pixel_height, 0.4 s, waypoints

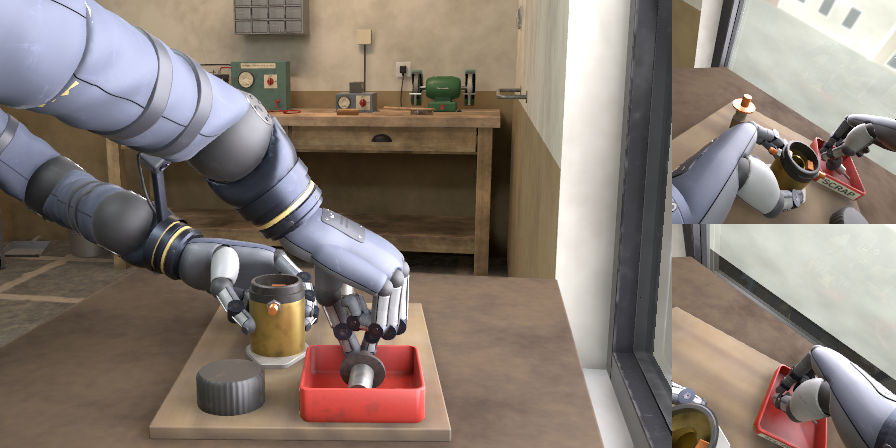R 21 244 664, 1 98 17, 100 0 -5, 0, tips 15 39 124, 16 53 126, 7 44 73, -10 40 65, -21 39 59. L -58 247 747, 42 44 -79, -88 0 -47, 44, tips 16 -13 124, 24 -72 126, 7 -73 126, -10 -43 56, -22 -42 51. Base. Camera 294, 0 20 98, 100 1 0

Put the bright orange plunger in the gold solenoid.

R359337054500500500522t500482500i499519500m500500501r500500501l500500501 L278315047500500500485t504466491i498515497m499518494r500501500l501500500 B500500500
